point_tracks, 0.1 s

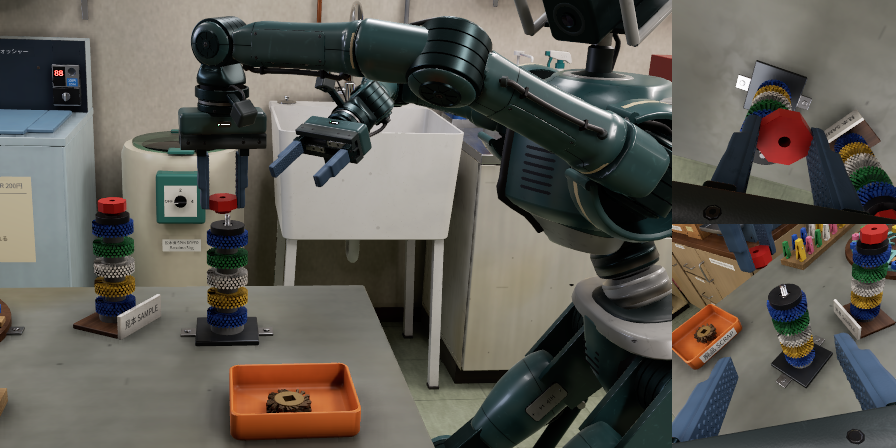R -57 -78 1327, -56 59 -58, -80 -20 56, 77. L -153 -34 1171, -4 95 31, -98 3 -22, 36. Base. Camera 520, 4 -96 -28
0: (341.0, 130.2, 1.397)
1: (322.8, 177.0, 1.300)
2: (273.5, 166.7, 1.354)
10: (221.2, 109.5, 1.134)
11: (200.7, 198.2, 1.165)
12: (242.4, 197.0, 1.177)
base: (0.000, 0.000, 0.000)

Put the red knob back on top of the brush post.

0: (340.8, 130.4, 1.397)
1: (322.7, 177.1, 1.299)
2: (273.4, 166.8, 1.354)
10: (225.1, 106.7, 1.165)
11: (218.1, 193.5, 1.197)
12: (232.0, 191.8, 1.207)
